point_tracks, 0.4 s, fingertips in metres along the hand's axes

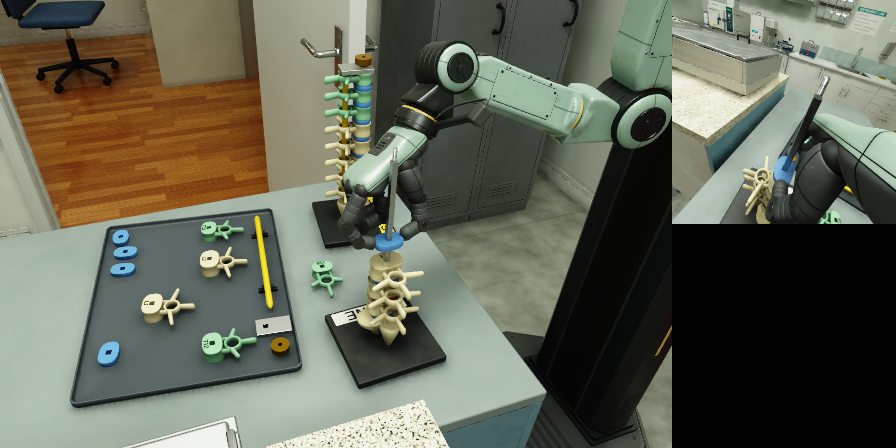R 74 30 770, 13 94 31, -93 22 -28, 22, tips 22 27 129, 22 85 130, 8 52 82, -13 50 73. Base. Camera 686, 0 -80 -60
0: (378.3, 162.0, 0.733)
1: (400.1, 240.5, 0.776)
2: (373.5, 247.2, 0.765)
3 thumb: (0.022, 0.027, 0.129)
4 index: (0.022, 0.085, 0.130)
5 middle: (0.008, 0.052, 0.082)
6 ring: (-0.013, 0.050, 0.073)
base: (0.000, 0.000, 0.000)

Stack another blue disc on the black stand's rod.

0: (377.6, 180.7, 0.751)
1: (393.9, 257.7, 0.793)
2: (377.0, 262.0, 0.785)
3 thumb: (0.022, 0.030, 0.128)
4 index: (0.023, 0.081, 0.129)
5 middle: (0.008, 0.053, 0.079)
6 ring: (-0.013, 0.051, 0.070)
